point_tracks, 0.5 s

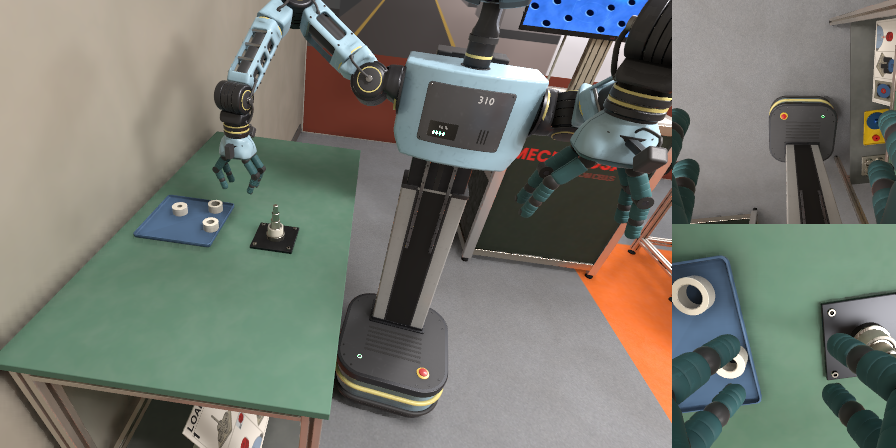R -248 -105 972, -8 82 57, 97 20 -15, 52, tips 19 -34 131, 19 34 131, -19 34 131, -19 -34 131. L 325 -17 507, -9 81 58, -97 -21 14, 112, tips 19 66 131, 19 -66 131, -19 -66 131, -19 66 131. Base. Camera 627, 10 -81 -58
0: (236.4, 138.6, 0.903)
1: (226.7, 179.8, 0.977)
2: (252.6, 184.9, 0.966)
3: (0.019, -0.034, 0.131)
4: (0.019, 0.034, 0.131)
5: (-0.019, 0.034, 0.131)
6: (-0.019, -0.034, 0.131)
10: (622.9, 125.3, 0.438)
11: (524.7, 200.6, 0.516)
12: (627.6, 220.9, 0.498)
13: (0.019, 0.066, 0.131)
14: (0.019, -0.066, 0.131)
15: (-0.019, -0.066, 0.131)
16: (-0.019, 0.066, 0.131)
base: (0.000, 0.000, 0.000)

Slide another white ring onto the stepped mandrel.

0: (210.3, 151.2, 0.975)
1: (202.8, 188.4, 1.049)
2: (226.6, 193.5, 1.038)
3: (0.018, -0.034, 0.131)
4: (0.019, 0.035, 0.131)
10: (623.0, 125.3, 0.438)
11: (524.8, 200.6, 0.516)
12: (627.6, 220.9, 0.498)
